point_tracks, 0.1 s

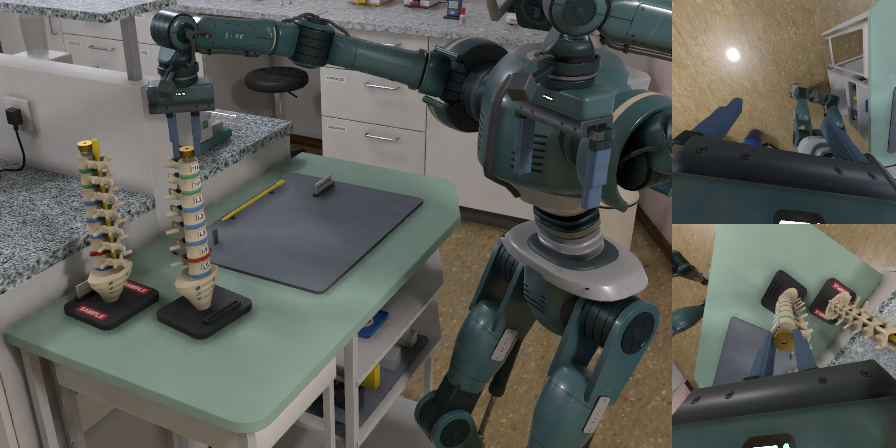R -265 -135 1403, 2 90 44, -99 9 -14, 25. L 265 -53 954, 2 90 44, -46 -38 80, 110. Base. Camera 1639, -2 -90 -44
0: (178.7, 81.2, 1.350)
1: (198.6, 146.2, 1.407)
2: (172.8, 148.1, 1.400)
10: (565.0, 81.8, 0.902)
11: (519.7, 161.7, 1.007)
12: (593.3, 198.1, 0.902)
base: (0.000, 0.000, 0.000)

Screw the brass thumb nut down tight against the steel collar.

0: (178.7, 81.1, 1.351)
1: (194.9, 148.2, 1.398)
2: (176.6, 146.1, 1.409)
10: (565.2, 82.0, 0.901)
11: (519.9, 161.8, 1.006)
12: (593.4, 198.3, 0.902)
